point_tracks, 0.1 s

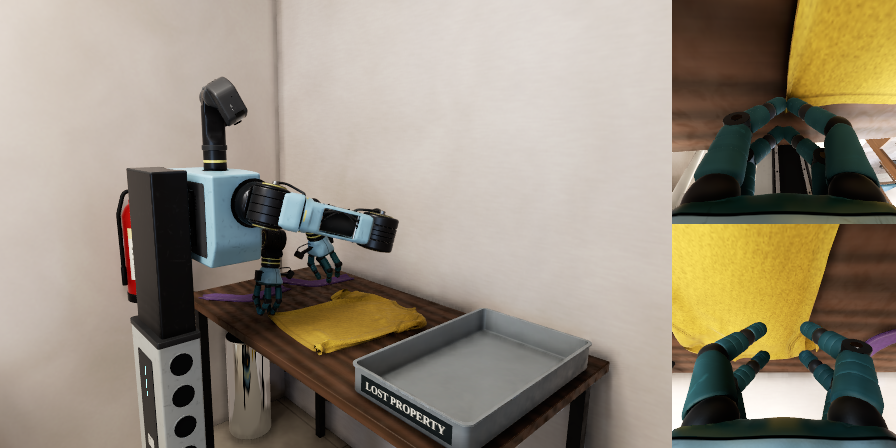R -27 161 1461, 24 90 37, -64 -14 75, 34, tips 18 -25 131, 19 25 131, -19 25 131, -19 -25 131. L -218 267 1423, -10 99 -3, 65 4 -76, 0, tips 18 10 131, 19 -5 132, -19 -5 131, -19 5 131. Base. Camera 562, 0 -98 -18
0: (317.0, 240.3, 1.417)
1: (331.9, 275.5, 1.441)
2: (321.3, 271.7, 1.481)
3: (0.018, -0.025, 0.131)
4: (0.019, 0.025, 0.131)
5: (-0.019, 0.025, 0.131)
6: (-0.019, -0.025, 0.131)
10: (268.8, 270.5, 1.426)
11: (266.6, 309.6, 1.415)
12: (263.2, 308.4, 1.431)
13: (0.018, 0.010, 0.131)
14: (0.019, -0.005, 0.132)
15: (-0.019, -0.005, 0.131)
16: (-0.019, 0.005, 0.131)
base: (0.000, 0.000, 0.000)

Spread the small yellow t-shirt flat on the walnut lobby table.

0: (316.9, 240.3, 1.417)
1: (331.9, 275.4, 1.441)
2: (321.3, 271.7, 1.481)
5: (-0.019, 0.026, 0.131)
10: (270.4, 271.3, 1.419)
11: (268.4, 310.6, 1.408)
12: (264.9, 309.4, 1.423)
13: (0.018, -0.007, 0.123)
14: (0.019, 0.022, 0.116)
15: (-0.019, 0.018, 0.117)
16: (-0.019, -0.018, 0.117)
base: (0.000, 0.007, 0.000)
